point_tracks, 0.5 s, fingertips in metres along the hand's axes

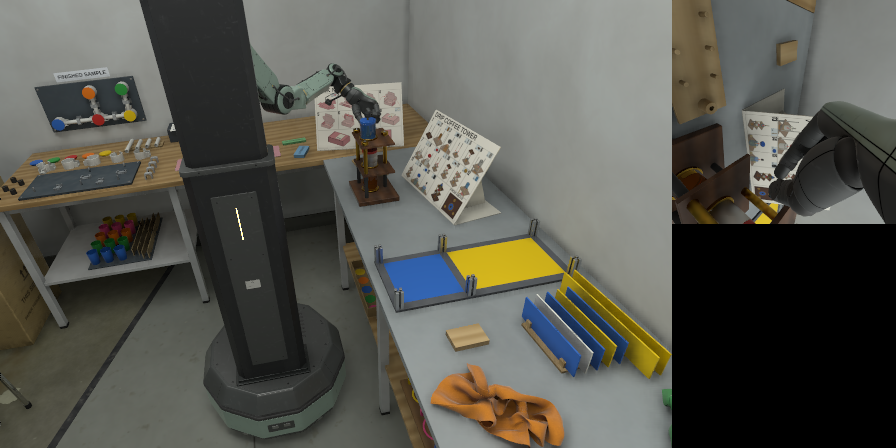R 132 -385 1793, 19 90 -40, 89 2 46, 0, tips 20 45 149, 22 68 150, 8 53 90, -13 48 80. Base. Camera 885, -7 -84 -54
0: (361.8, 102.9, 1.841)
1: (366.0, 126.4, 1.788)
2: (370.3, 127.0, 1.798)
3 thumb: (0.020, 0.045, 0.149)
4 index: (0.022, 0.068, 0.150)
5 middle: (0.008, 0.053, 0.090)
6 ring: (-0.013, 0.048, 0.080)
base: (0.000, 0.000, 0.000)

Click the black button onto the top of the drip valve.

0: (364.3, 117.8, 1.887)
1: (368.4, 140.9, 1.833)
2: (372.7, 141.5, 1.843)
6 ring: (-0.013, 0.049, 0.080)
